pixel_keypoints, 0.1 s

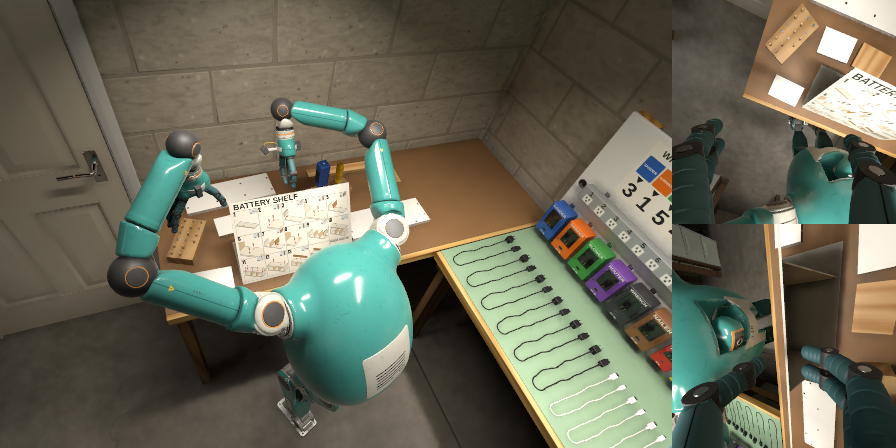R -151 -140 1310, 7 92 39, -36 -35 87, 38, tips 0 -28 145, 12 27 146, -12 27 146. L -371 -28 1059, -12 63 77, 76 -44 48, 126, tips 0 75 145, 12 -74 147, -12 -74 147. Base. Camera 1234, 12 -63 -77

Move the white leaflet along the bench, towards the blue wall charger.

R450391507457448503452440509t500499500i500501500m500501500 L355436500 B500500500
